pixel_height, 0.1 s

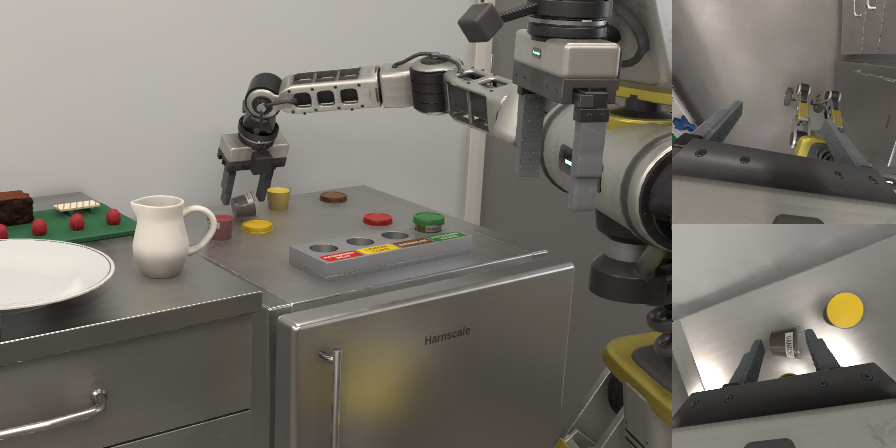R -149 475 1846, -20 91 35, 87 0 49, 57. L 192 207 892, 0 100 0, -19 0 98, 110. Base. Camera 516, 1 27 96, 100 -3 0

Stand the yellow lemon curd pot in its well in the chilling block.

R243192045 L552178310 B500500500
